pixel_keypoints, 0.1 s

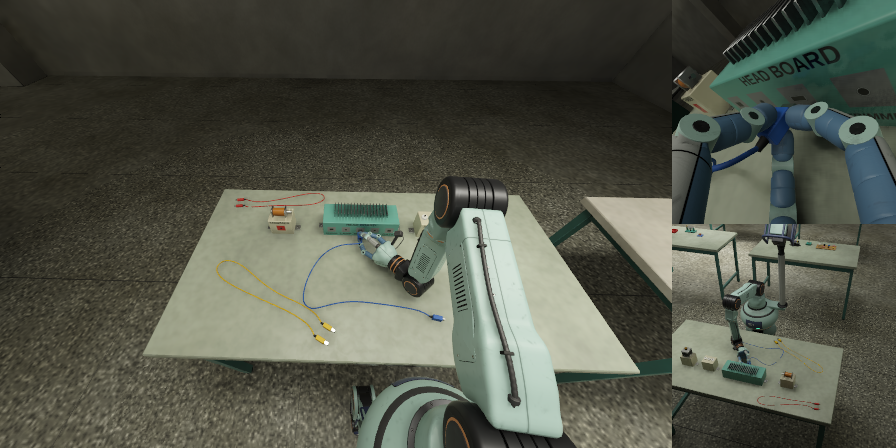R 102 47 848, -62 -54 57, 35 46 82, 10, tips 0 -15 146, 10 5 145, -12 6 146. Base. Camera 735, 0 -62 -78

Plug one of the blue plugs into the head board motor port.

R549544509526513514527516503t500517491i490491493m511490493 B500500500
